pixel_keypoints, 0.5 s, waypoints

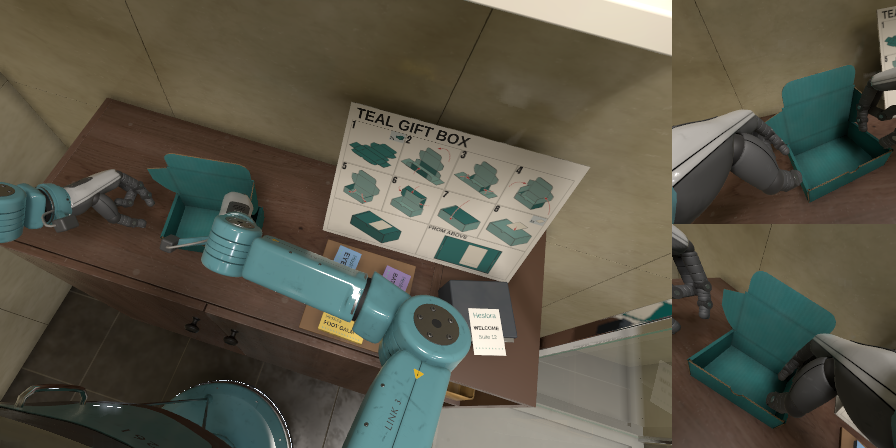R -203 11 745, -32 40 86, 13 -88 46, 13, tips 15 27 124, 15 66 126, 6 44 74. L -358 -23 729, 43 45 78, -13 89 -44, 16, tips 15 -25 124, 15 -69 126, 6 -43 74. Base. Camera 797, 8 -43 -90

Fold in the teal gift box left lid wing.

R384464601386518590391494591t500500500i500500500m500500501 L230382577295444538302417540t500500500i500501500m500500500 B500500500
